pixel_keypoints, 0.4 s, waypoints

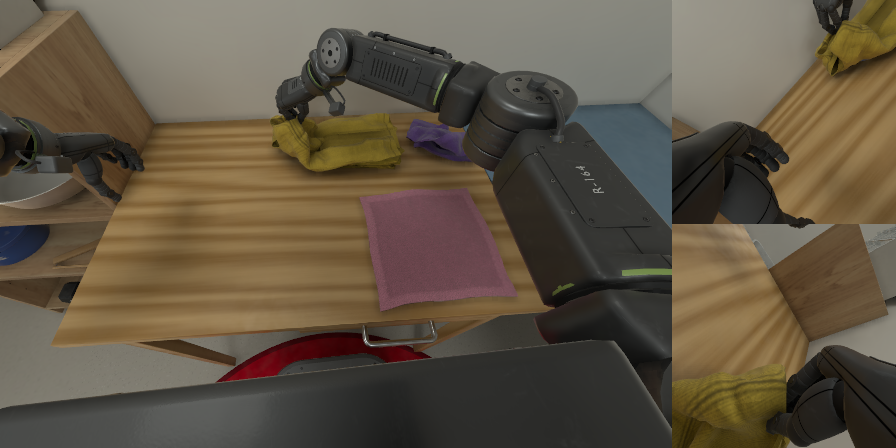R -96 -239 605, -7 24 97, -100 -1 -7, 0, tips 11 29 105, 19 40 105, 2 42 107, -11 39 103, -23 40 92. L -359 -75 445, 1 54 84, -10 84 -53, 55, tips 13 -6 104, 18 -73 105, 3 -74 105, -10 -74 102, -23 -75 92. Base. Head -6 57. Camera 1265, 0 -54 -84

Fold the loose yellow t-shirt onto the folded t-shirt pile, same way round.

R464274478471336483462335482t508540476i495478487m503486492r500499500l501501500 L228342500277461497303408503t500500500i500500500m500500500r500500500l500500500 B500500500 E500499
